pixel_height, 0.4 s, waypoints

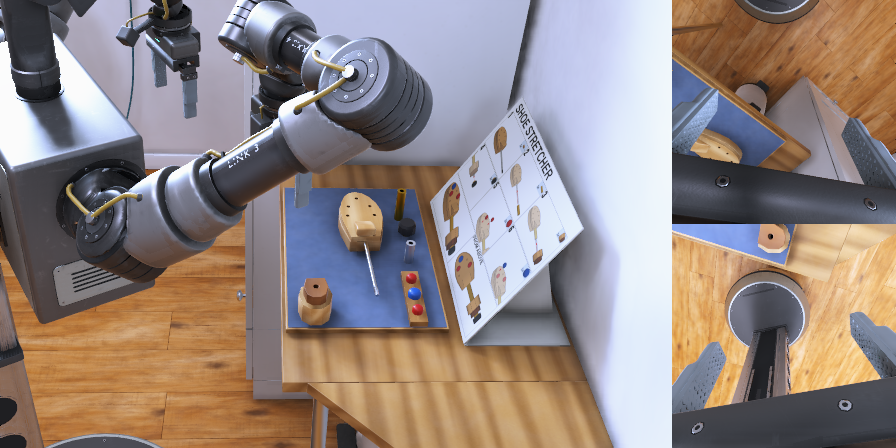R -39 725 1047, 0 100 0, 54 0 -84, 110. L -233 722 1278, 0 100 0, -54 0 84, 110. Base. Camera 1057, 4 61 79, 100 -6 0

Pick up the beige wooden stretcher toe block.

R277178333500500500500 L171094336500500500500 B527501528
